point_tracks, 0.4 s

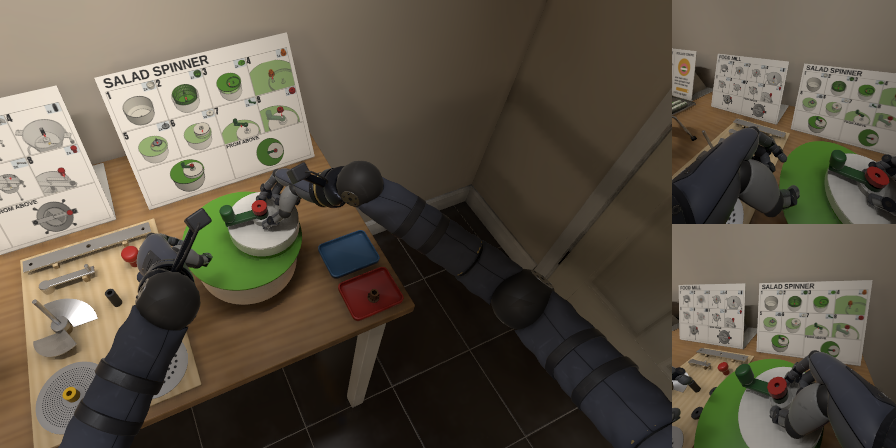R -134 -19 850, -62 64 46, -40 -76 52, 16, tips 15 26 124, 15 69 126, 6 45 62, -10 43 56, -22 42 51. L -240 45 766, 25 3 97, 89 40 -24, 22, tips 15 -21 124, 15 -73 125, 6 -43 74, -10 -40 66, -22 -39 60. Base. Camera 856, 3 -59 -81
0: (300.4, 168.0, 0.795)
1: (266.0, 220.3, 0.840)
2: (259.8, 205.7, 0.859)
3: (0.015, 0.026, 0.124)
4: (0.015, 0.069, 0.126)
5: (0.006, 0.045, 0.062)
6: (-0.010, 0.043, 0.056)
7: (-0.022, 0.042, 0.051)
10: (144.8, 252.0, 0.650)
11: (201.8, 254.9, 0.761)
12: (181.5, 244.6, 0.772)
13: (0.015, -0.021, 0.124)
14: (0.015, -0.073, 0.125)
15: (0.006, -0.043, 0.074)
16: (-0.010, -0.040, 0.066)
17: (-0.022, -0.039, 0.060)
base: (0.000, 0.000, 0.000)

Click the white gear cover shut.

0: (302.5, 172.1, 0.792)
1: (264.9, 218.2, 0.845)
2: (262.4, 209.1, 0.857)
3: (0.019, 0.062, 0.109)
4: (0.021, 0.032, 0.110)
5: (0.006, 0.045, 0.063)
6: (-0.011, 0.043, 0.055)
10: (144.6, 252.0, 0.650)
11: (201.8, 255.0, 0.761)
12: (181.3, 244.6, 0.771)
15: (0.006, -0.044, 0.074)
16: (-0.010, -0.040, 0.065)
17: (-0.021, -0.039, 0.060)
